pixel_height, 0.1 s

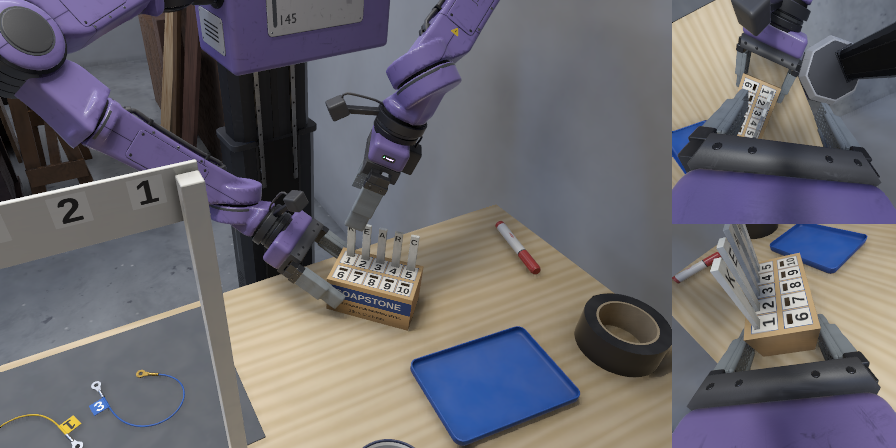R 22 553 594, 82 50 -29, -33 0 -94, 82. L 43 434 637, -34 94 4, 12 0 99, 94. Camera 588, 1 60 80, 100 -2 0

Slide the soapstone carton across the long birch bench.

R353271035500480500494 L359199154
